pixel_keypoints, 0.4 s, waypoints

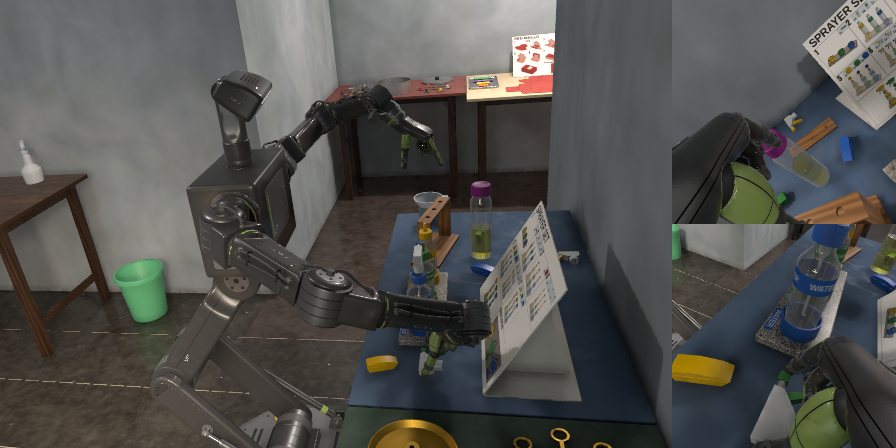R 202 299 1241, -31 84 44, 15 -42 90, 49, tips 16 4 125, 16 91 127, 6 45 62, -10 43 56, -22 42 51. L 246 -173 1591, 21 91 37, -91 4 42, 64, tips 15 7 125, 15 -100 125, 6 -44 74, -10 -40 66, -22 -39 59. Base. Camera 1642, -11 -90 -41

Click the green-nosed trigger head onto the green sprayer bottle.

R610643504589716509589693498t503541492i502459495m500500500r500500500l501500500 L578347500571410499597406501t500500500i500500500m500500500r500500500l500500500 B500500500
